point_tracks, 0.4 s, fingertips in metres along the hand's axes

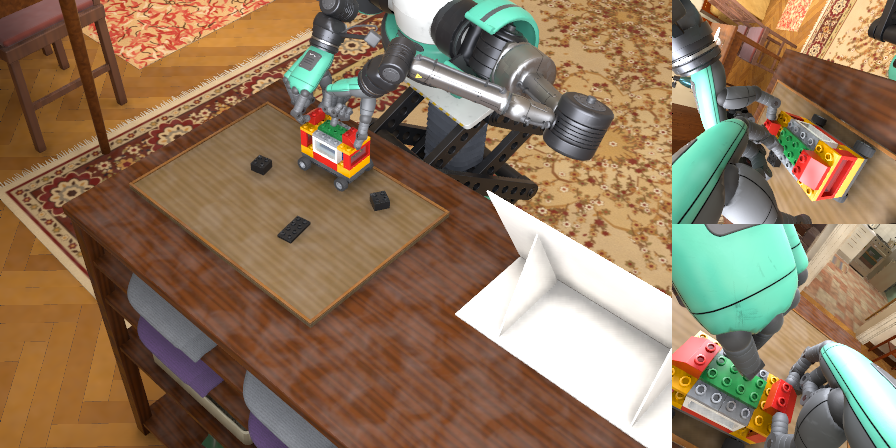R -45 -212 1689, 4 74 67, -67 52 -54, 16, tips 17 25 106, 17 68 108, 7 45 62, -10 43 56, -22 42 51. L 19 -177 1616, -23 82 52, 51 56 -66, 49, tips 15 -3 124, 15 -90 125, 6 -44 74, -10 -41 65, -22 -39 60. Base. Camera 1969, -1 -71 -70
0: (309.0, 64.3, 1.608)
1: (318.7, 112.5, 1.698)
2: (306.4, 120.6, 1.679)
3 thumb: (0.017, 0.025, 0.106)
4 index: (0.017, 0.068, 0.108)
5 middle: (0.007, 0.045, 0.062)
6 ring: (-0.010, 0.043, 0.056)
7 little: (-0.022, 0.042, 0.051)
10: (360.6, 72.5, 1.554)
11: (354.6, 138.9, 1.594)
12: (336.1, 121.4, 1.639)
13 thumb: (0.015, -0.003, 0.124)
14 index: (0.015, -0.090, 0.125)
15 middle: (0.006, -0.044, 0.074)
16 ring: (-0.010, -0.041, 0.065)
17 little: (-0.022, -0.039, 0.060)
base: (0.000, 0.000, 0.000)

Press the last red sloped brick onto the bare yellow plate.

0: (311.5, 66.4, 1.608)
1: (318.6, 116.5, 1.693)
2: (311.5, 121.2, 1.681)
3 thumb: (0.017, 0.030, 0.104)
4 index: (0.018, 0.060, 0.105)
5 middle: (0.007, 0.044, 0.063)
6 ring: (-0.010, 0.043, 0.055)
7 little: (-0.021, 0.041, 0.052)
10: (360.6, 72.4, 1.554)
11: (354.7, 138.8, 1.594)
12: (336.1, 121.3, 1.639)
13 thumb: (0.015, -0.004, 0.124)
16 ring: (-0.010, -0.041, 0.066)
17 little: (-0.021, -0.039, 0.059)
